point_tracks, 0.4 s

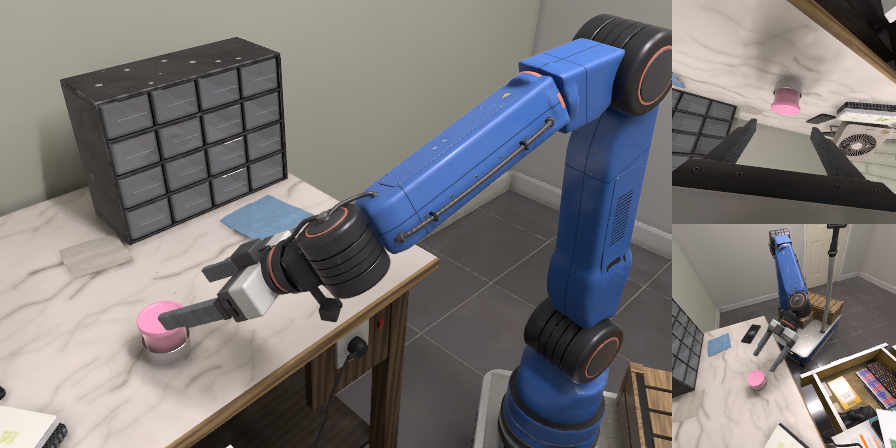R -206 103 858, -79 26 55, -37 52 -77, 100. Camera 1451, -1 -83 -55
0: (251.0, 277.0, 0.792)
1: (213.0, 270.4, 0.904)
2: (166.7, 321.8, 0.812)

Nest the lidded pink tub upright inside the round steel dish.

done
